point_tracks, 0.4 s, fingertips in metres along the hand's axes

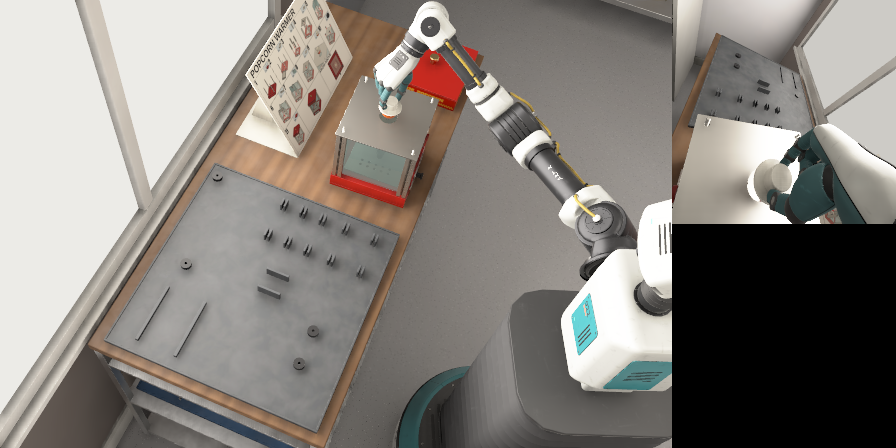R 136 -303 1722, -7 52 85, -76 52 -39, 17, tips 16 25 124, 16 68 125, 6 45 62, -11 43 56, -22 42 51. Base. Camera 1583, 8 -51 -86
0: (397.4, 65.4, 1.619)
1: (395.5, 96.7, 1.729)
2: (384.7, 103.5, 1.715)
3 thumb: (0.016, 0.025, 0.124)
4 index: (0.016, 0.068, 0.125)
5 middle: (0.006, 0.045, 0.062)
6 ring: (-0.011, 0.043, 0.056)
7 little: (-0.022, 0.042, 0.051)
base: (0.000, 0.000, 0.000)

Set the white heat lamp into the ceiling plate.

0: (396.9, 66.1, 1.622)
1: (392.9, 98.8, 1.728)
2: (386.6, 102.8, 1.720)
3 thumb: (0.016, 0.041, 0.120)
4 index: (0.018, 0.053, 0.121)
5 middle: (0.006, 0.045, 0.063)
